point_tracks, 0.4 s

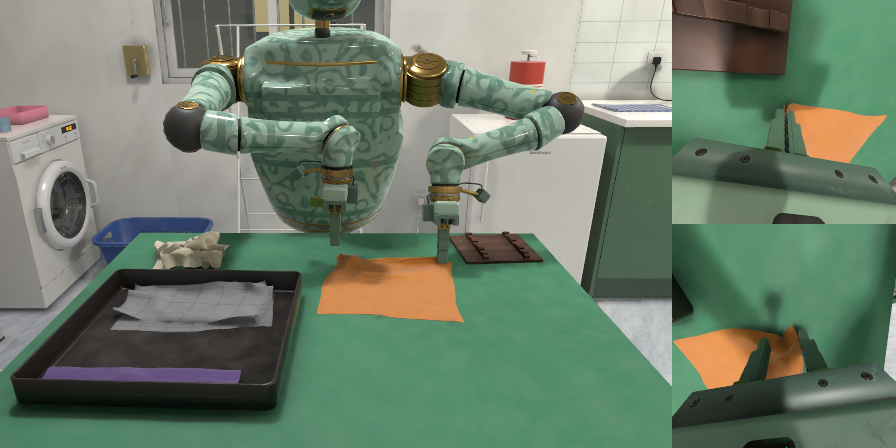R 0 26 1107, -1 94 33, 8 -33 94, 40. L 227 71 1102, -2 100 8, -7 8 -99, 2. Base. Camera 479, -1 -93 -36
0: (335.7, 180.5, 1.067)
1: (334.1, 240.0, 1.079)
2: (336.2, 230.2, 1.135)
10: (443.5, 200.0, 1.092)
11: (442.2, 257.1, 1.091)
12: (440.9, 255.6, 1.113)
base: (0.000, 0.000, 0.000)

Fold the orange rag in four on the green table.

0: (346.0, 189.2, 1.078)
1: (344.3, 248.1, 1.091)
2: (346.0, 236.9, 1.150)
10: (443.6, 200.1, 1.092)
11: (442.2, 257.1, 1.092)
12: (441.0, 255.7, 1.112)
